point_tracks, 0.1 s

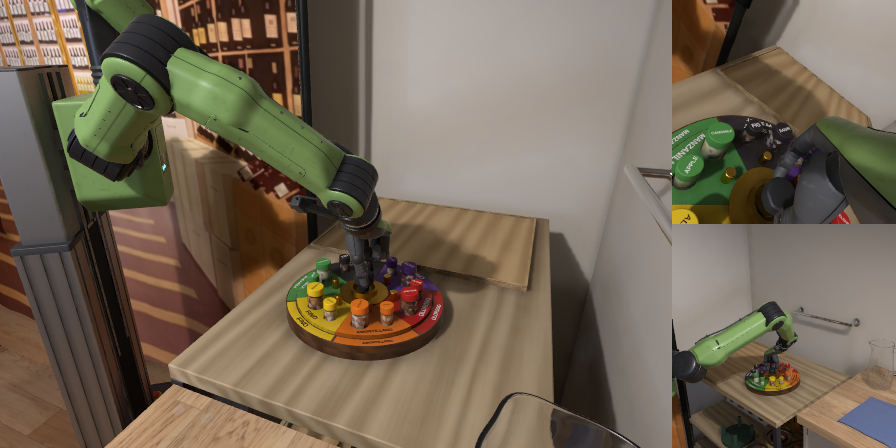R 49 88 751, 2 92 39, 39 -36 85, 14, tips 6 26 124, 23 67 126, 6 45 70, -10 42 62. Base. Camera 444, -2 -92 -38
0: (362.9, 209.5, 0.704)
1: (359.5, 276.9, 0.736)
2: (365.8, 268.0, 0.765)
3: (0.006, 0.026, 0.124)
4: (0.023, 0.067, 0.126)
5: (0.006, 0.045, 0.070)
6: (-0.010, 0.042, 0.062)
base: (0.000, 0.000, 0.000)

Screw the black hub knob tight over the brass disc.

0: (363.3, 209.8, 0.704)
1: (361.1, 275.5, 0.741)
2: (365.1, 269.9, 0.759)
3: (0.019, 0.038, 0.121)
4: (0.018, 0.055, 0.122)
5: (0.006, 0.045, 0.069)
